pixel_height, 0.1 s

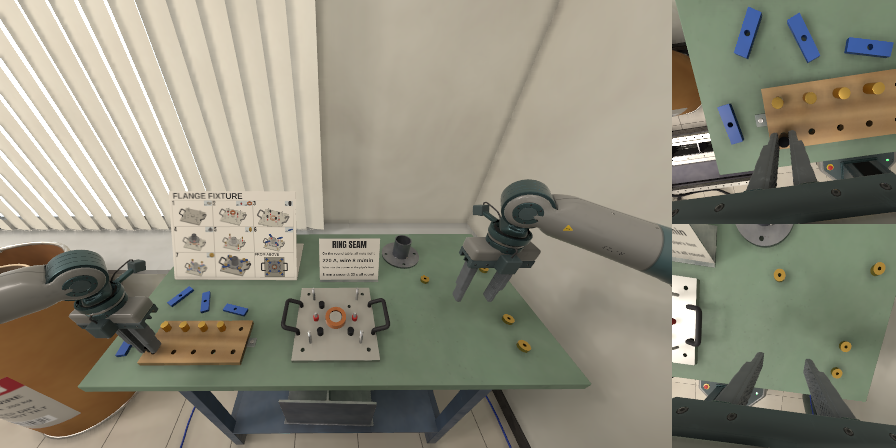R 338 461 346, 0 100 0, 100 0 0, 66. L -459 564 273, 0 100 0, 100 0 1, 16. Base. Head 0 35. Camera 759, 0 58 81, 100 0 0

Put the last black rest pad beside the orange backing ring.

R473294298 L150335233500500500484 B500500500
